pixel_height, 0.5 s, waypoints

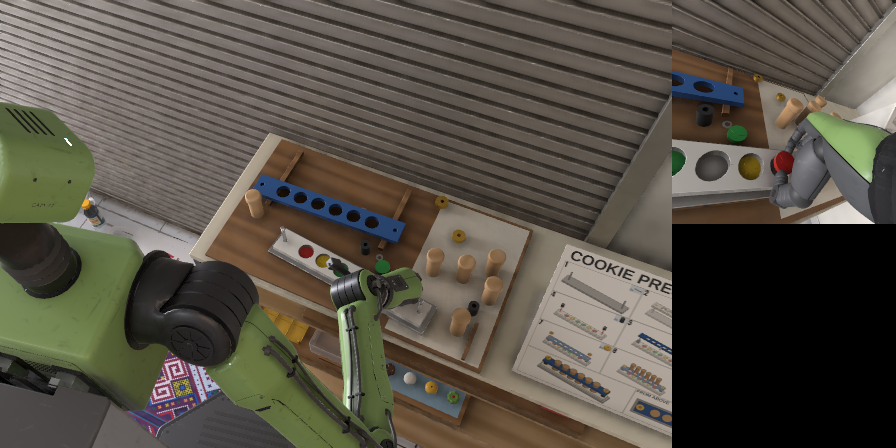R 73 1168 538, -1 100 5, 86 -2 50, 16, tips 17 25 107, 18 67 108, 6 44 66, -10 41 59. Base. Camera 1210, -4 85 52, 100 4 0

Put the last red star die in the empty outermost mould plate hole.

R395298040500499500497t500501499i501496499m500500500r500500500 B500500500
